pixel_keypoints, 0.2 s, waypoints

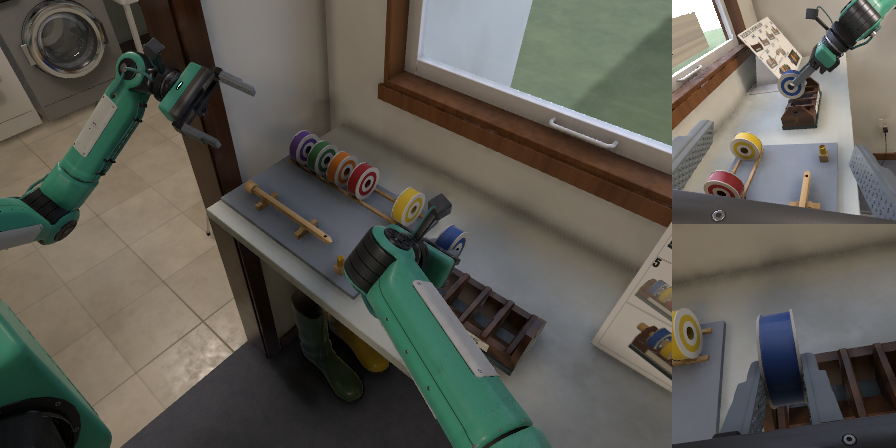R 175 44 772, 58 -2 82, 73 48 -50, 28. L -192 -199 855, 87 44 -22, -48 84 -24, 110. Camera 741, -3 -70 -71

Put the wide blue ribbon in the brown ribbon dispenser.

R574557507596538502615555509 L343300501
